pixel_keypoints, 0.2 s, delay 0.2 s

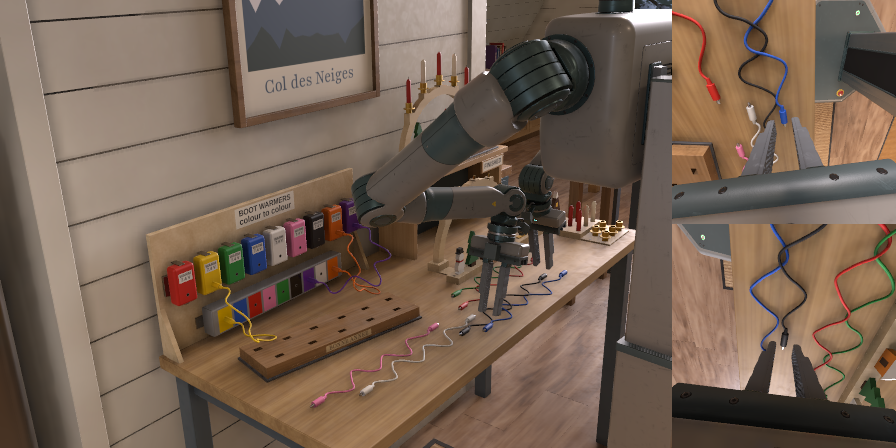R 567 105 1870, 22 84 49, -73 -19 65, 26. L 364 200 1616, -12 98 12, 76 17 -63, 26. Base. Camera 784, -5 -94 -32

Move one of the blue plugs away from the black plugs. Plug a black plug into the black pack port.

R700512504712570504696564504 L658565503661642504643635504 B500500500
